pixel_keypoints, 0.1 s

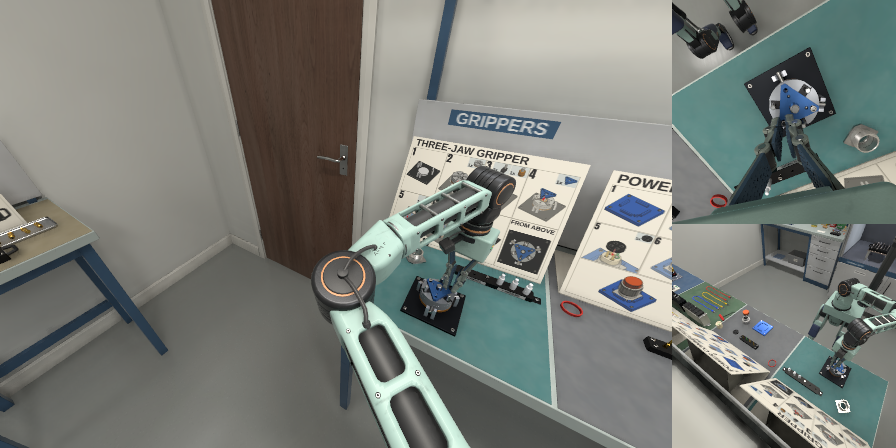R 302 153 668, 1 81 59, -72 -40 56, 8. Base. Camera 606, 0 -81 -59

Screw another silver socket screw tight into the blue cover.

R627536502618590506610583500 B500500500
